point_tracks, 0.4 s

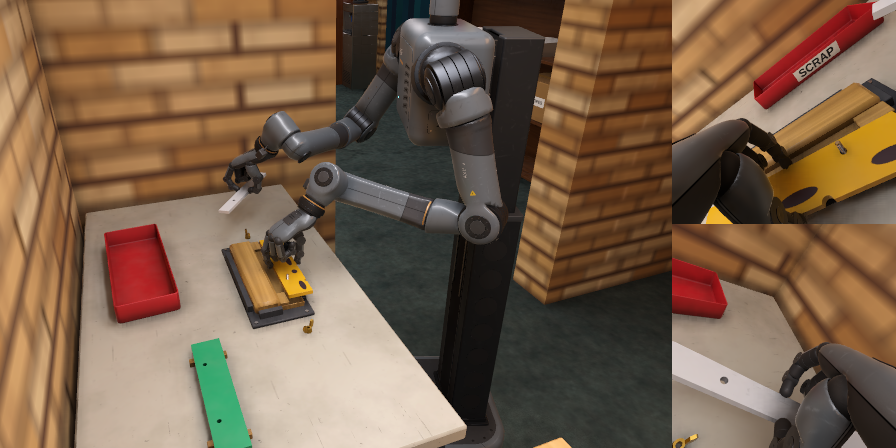R -251 -88 1459, -5 89 46, -90 -24 35, 12, tips 17 27 108, 26 65 109, 6 45 63, -13 42 57. L -122 88 1244, -4 90 44, 87 -19 46, 31, tips 16 -13 123, 26 -77 125, 6 -44 67, -13 -40 59. Base. Camera 696, 0 -89 -46
0: (242.3, 149.3, 1.404)
1: (248.3, 192.1, 1.454)
2: (238.6, 189.6, 1.465)
3: (0.017, 0.027, 0.108)
4: (0.026, 0.065, 0.109)
5: (0.006, 0.045, 0.063)
6: (-0.013, 0.042, 0.057)
10: (282.4, 214.3, 1.192)
11: (292.5, 258.3, 1.256)
12: (272.7, 263.2, 1.233)
13: (0.016, -0.013, 0.123)
14: (0.026, -0.077, 0.125)
15: (0.006, -0.044, 0.067)
16: (-0.013, -0.040, 0.059)
base: (0.000, 0.000, 0.000)

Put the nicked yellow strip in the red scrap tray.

0: (242.4, 149.1, 1.404)
1: (246.6, 191.4, 1.456)
2: (240.5, 189.8, 1.463)
3: (0.019, 0.040, 0.102)
4: (0.025, 0.051, 0.102)
10: (282.3, 206.0, 1.182)
11: (289.6, 251.4, 1.243)
12: (275.5, 254.8, 1.227)
13: (0.018, -0.032, 0.121)
14: (0.025, -0.058, 0.121)
15: (0.006, -0.045, 0.064)
16: (-0.013, -0.041, 0.057)
